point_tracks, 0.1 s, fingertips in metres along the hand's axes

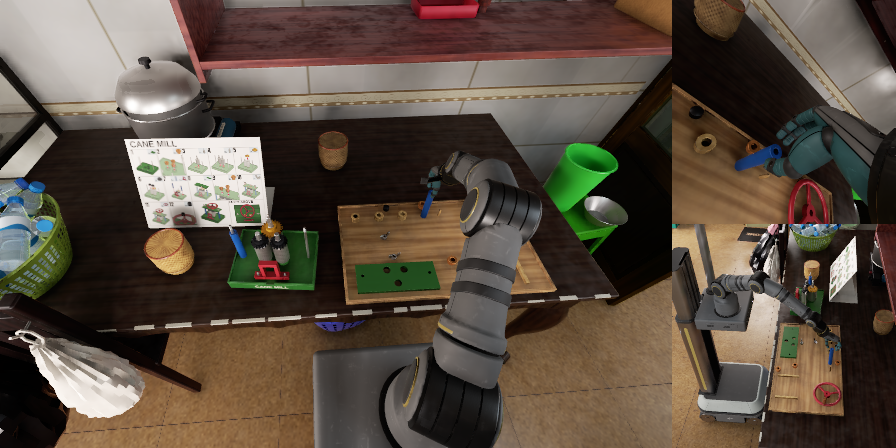R 303 -108 923, 0 61 79, 9 -79 61, 31, tips 13 17 104, 18 61 106, 4 61 105. Base. Camera 1543, 0 -61 -79
0: (442.1, 158.7, 0.828)
1: (432.0, 194.7, 0.907)
2: (430.2, 183.0, 0.939)
3 thumb: (0.013, 0.017, 0.104)
4 index: (0.018, 0.061, 0.106)
5 middle: (0.004, 0.061, 0.105)
base: (0.000, 0.000, 0.000)

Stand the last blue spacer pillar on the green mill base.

0: (440.9, 162.9, 0.841)
1: (431.0, 198.1, 0.919)
2: (429.2, 186.4, 0.951)
4 index: (0.018, 0.062, 0.105)
